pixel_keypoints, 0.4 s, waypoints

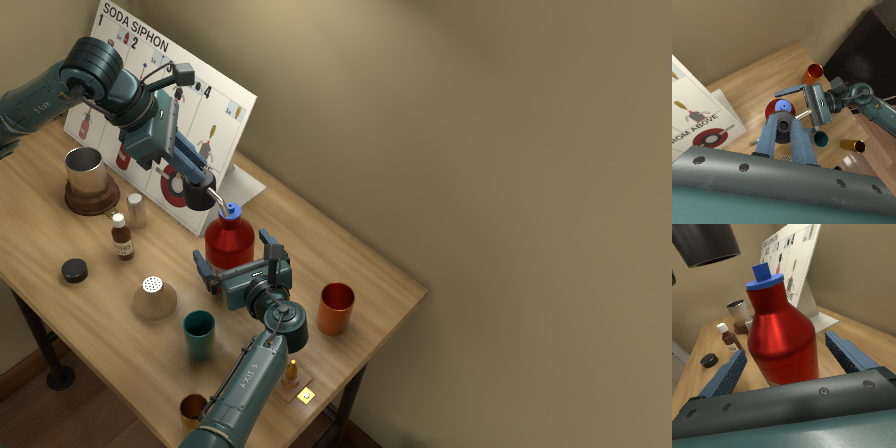R -178 40 1046, -50 -54 67, 86 -29 41, 109. L -209 -83 914, 47 53 70, 8 77 -64, 19. Base. Camera 1792, 13 -64 -76

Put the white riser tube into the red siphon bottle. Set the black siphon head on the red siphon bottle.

R420589510357543511427509509 L304337499360426503361405496 B500500500
